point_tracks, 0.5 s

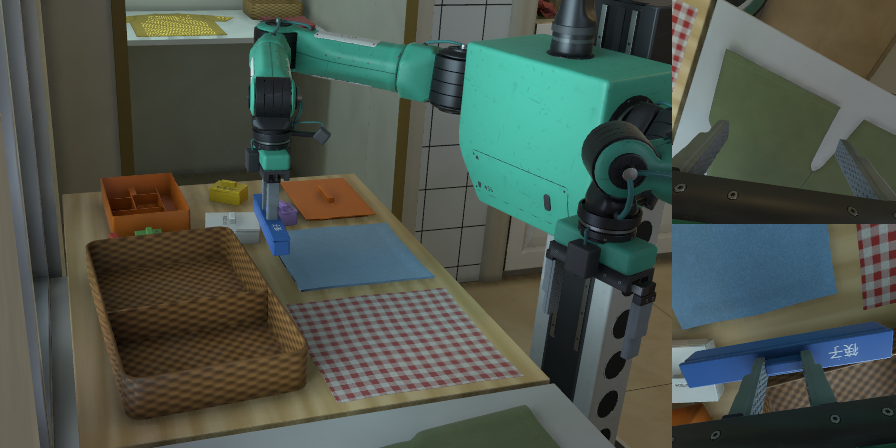R -121 -29 1564, -5 92 39, 25 40 -89, 35. L 302 119 1018, -4 92 40, 56 35 -75, 110. Base. Camera 1490, 4 -92 -40
0: (270.6, 144.9, 1.517)
1: (266.5, 201.7, 1.589)
2: (271.8, 213.1, 1.540)
10: (604.9, 231.4, 0.970)
11: (633.2, 348.3, 0.969)
12: (547.3, 300.4, 1.067)
base: (0.000, 0.000, 0.000)

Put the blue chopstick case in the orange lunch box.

0: (261.2, 136.9, 1.536)
1: (261.2, 197.0, 1.593)
2: (259.0, 200.9, 1.574)
10: (604.8, 231.7, 0.970)
11: (633.1, 348.6, 0.969)
12: (547.3, 300.6, 1.066)
